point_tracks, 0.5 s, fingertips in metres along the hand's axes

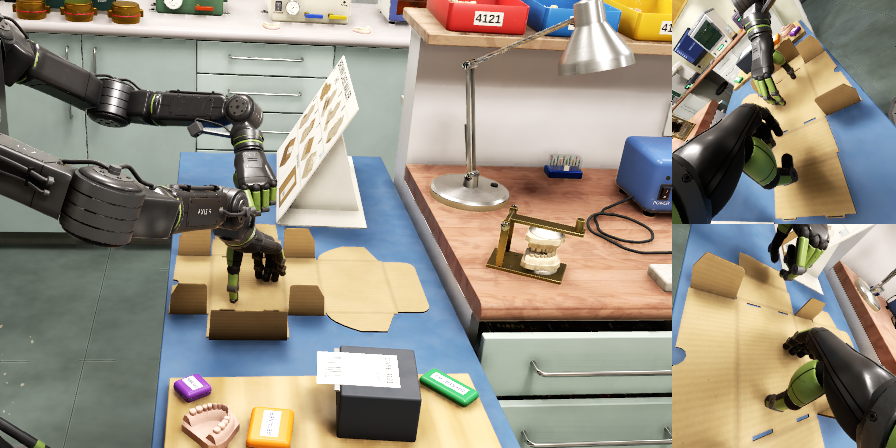R -160 109 1519, -7 90 43, 44 -35 82, 78, tips 14 3 125, 21 97 125, 4 95 124, -13 98 122, -28 98 105. L -177 -6 1675, -4 95 32, -30 -32 90, 17, tips 17 -24 106, 17 -70 108, 6 -43 74, -10 -40 66, -22 -39 60. Base. Camera 778, 8 -90 -43
0: (248.1, 223.2, 1.468)
1: (231.3, 295.0, 1.478)
2: (260.3, 272.5, 1.559)
3 thumb: (0.014, 0.003, 0.125)
4 index: (0.021, 0.097, 0.125)
5 middle: (0.004, 0.095, 0.124)
6 ring: (-0.013, 0.098, 0.122)
7 little: (-0.028, 0.098, 0.105)
10: (246.1, 161.4, 1.637)
11: (243.9, 217.2, 1.692)
12: (247.8, 223.1, 1.658)
13 thumb: (0.017, -0.024, 0.106)
14 index: (0.017, -0.070, 0.108)
15 middle: (0.006, -0.043, 0.074)
16 ring: (-0.010, -0.040, 0.066)
17 little: (-0.022, -0.039, 0.060)
base: (0.000, 0.000, 0.000)

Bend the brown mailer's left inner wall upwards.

0: (245.4, 235.5, 1.471)
1: (227.2, 307.6, 1.479)
2: (258.0, 283.3, 1.565)
3 thumb: (0.015, -0.002, 0.124)
5 middle: (0.004, 0.097, 0.125)
7 little: (-0.028, 0.098, 0.106)
10: (246.4, 165.1, 1.720)
11: (244.3, 218.1, 1.776)
12: (248.1, 223.8, 1.742)
14 index: (0.016, -0.070, 0.108)
16 ring: (-0.011, -0.040, 0.066)
17 little: (-0.021, -0.040, 0.060)
